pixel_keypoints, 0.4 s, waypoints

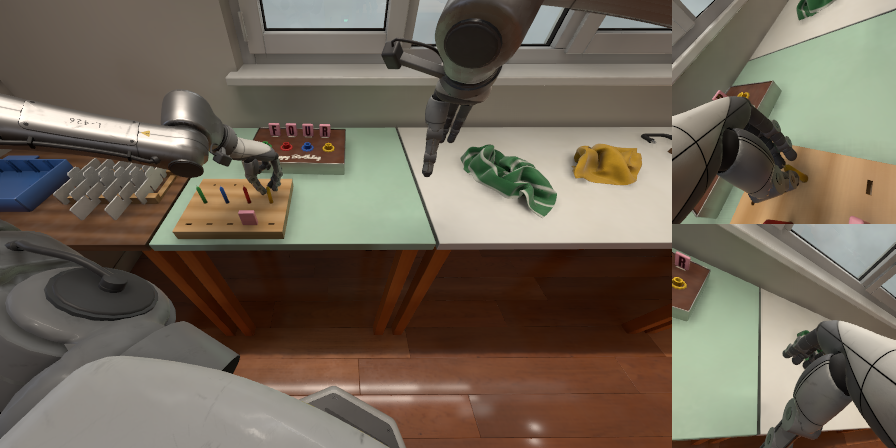R 173 -134 445, 0 67 74, 43 -67 61, 104, tips 9 -10 133, 25 112 135, 7 113 135, -11 113 131. L -175 -95 629, -1 67 74, -71 52 -48, 11, tips 16 -37 134, 26 -64 136, 7 -64 135, -11 -43 71. Base. Camera 487, 0 -67 -74

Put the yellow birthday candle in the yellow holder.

R617279500586415500599366500 L422390520429454522435448513t501496500i500509500m500508500r500501500 B500500500
